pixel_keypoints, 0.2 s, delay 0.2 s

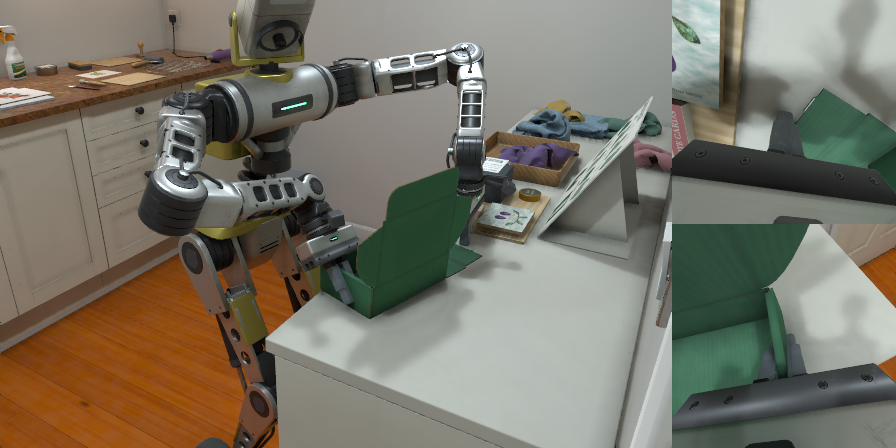R 27 131 1059, 41 91 -9, -75 28 -60, 9. L 288 35 1290, 6 88 48, -48 45 -76, 0. Base. Camera 597, 1 -90 -43

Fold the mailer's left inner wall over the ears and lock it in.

R487524504518609500509614505 L624452491621528492623521492 B500500500
